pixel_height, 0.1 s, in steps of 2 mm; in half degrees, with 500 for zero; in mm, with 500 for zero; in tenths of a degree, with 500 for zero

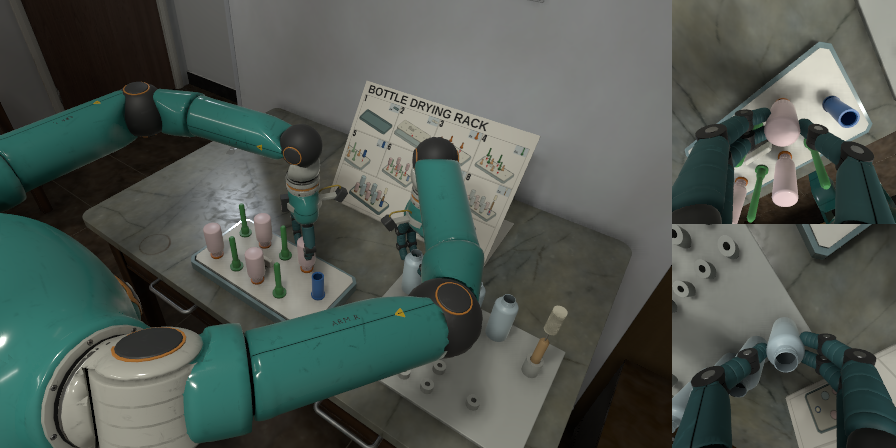R 164 656 647, -1 100 0, -38 0 92, 32, tips 0 -25 145, 12 25 146, -12 24 146. L -52 655 685, 1 100 2, 23 1 -97, 27, tips 0 22 145, 12 -22 147, -12 -22 147. Base. Camera 1508, 1 66 75, 100 -1 0

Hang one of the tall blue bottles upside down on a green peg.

R412249441507498505485t500514495i500489497m500489497 L305245427500500500498t500501500i500499500m500499500
